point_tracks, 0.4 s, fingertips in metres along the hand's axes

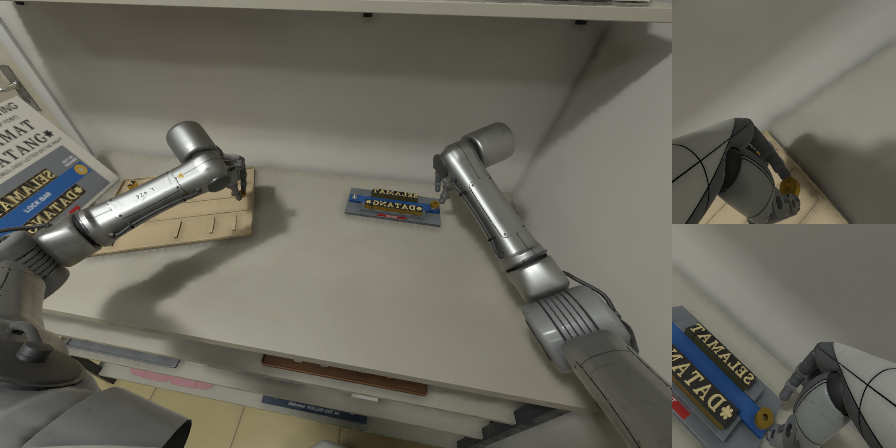R 286 -85 781, 0 71 71, 3 -71 71, 18, tips 15 27 134, 17 75 135, 7 47 80, -11 43 71. L -267 -91 800, 0 70 71, -8 71 -70, 9, tips 16 -32 134, 18 -67 135, 7 -49 67, -11 -46 60. Base. Head 18 45. Camera 1371, 0 -70 -71
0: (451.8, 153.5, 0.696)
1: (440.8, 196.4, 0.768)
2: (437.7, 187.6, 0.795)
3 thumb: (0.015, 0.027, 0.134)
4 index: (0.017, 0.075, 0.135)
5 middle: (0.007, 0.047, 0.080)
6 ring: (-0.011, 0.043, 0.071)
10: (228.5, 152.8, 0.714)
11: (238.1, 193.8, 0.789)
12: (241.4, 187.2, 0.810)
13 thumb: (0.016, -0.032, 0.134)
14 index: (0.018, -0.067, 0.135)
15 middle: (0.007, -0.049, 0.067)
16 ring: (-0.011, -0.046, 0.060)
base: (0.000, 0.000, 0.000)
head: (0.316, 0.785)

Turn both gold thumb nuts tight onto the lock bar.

0: (449.6, 157.7, 0.704)
1: (438.7, 199.8, 0.775)
2: (435.7, 191.1, 0.802)
3 thumb: (0.015, 0.026, 0.134)
4 index: (0.016, 0.074, 0.135)
5 middle: (0.006, 0.048, 0.080)
6 ring: (-0.011, 0.044, 0.071)
10: (279.2, 149.7, 0.720)
11: (285.0, 189.6, 0.798)
12: (285.3, 185.2, 0.812)
13 thumb: (0.018, -0.050, 0.129)
14 index: (0.020, -0.050, 0.129)
15 middle: (0.007, -0.049, 0.068)
